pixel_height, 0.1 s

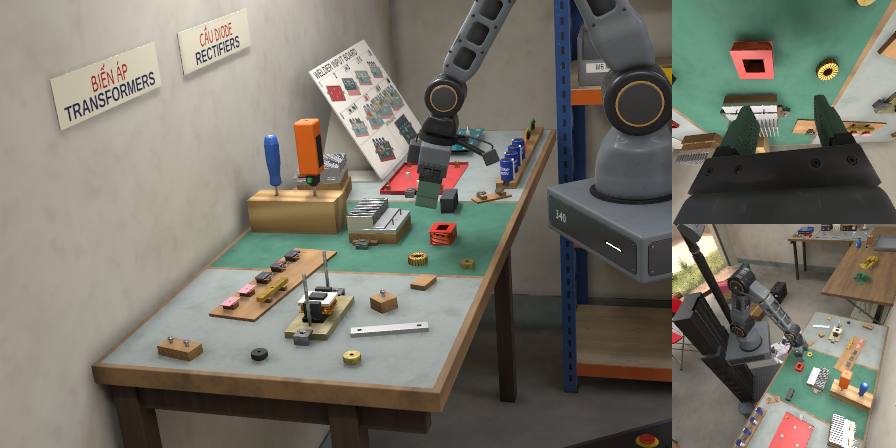R 112 537 1630, -24 97 4, -15 1 -99, 68. Base. Camera 644, -4 33 94, 99 10 0

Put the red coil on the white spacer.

R438200081496515483500 B500500500
